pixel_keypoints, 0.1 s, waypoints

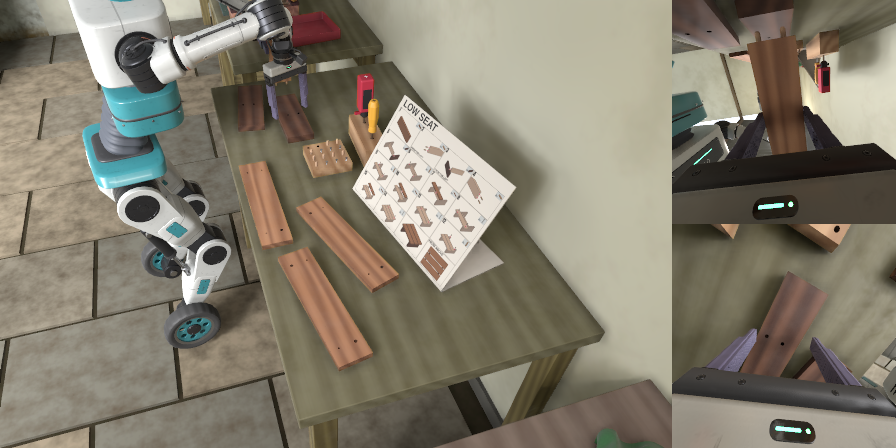R -148 -372 1728, 5 74 67, -80 43 -41, 101. L -189 -578 1757, 30 67 -68, 95 -21 21, 68. Base. Camera 998, 0 -71 -70

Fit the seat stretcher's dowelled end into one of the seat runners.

R448277497467318499440341493 L434213500453233499431239501 B500500500
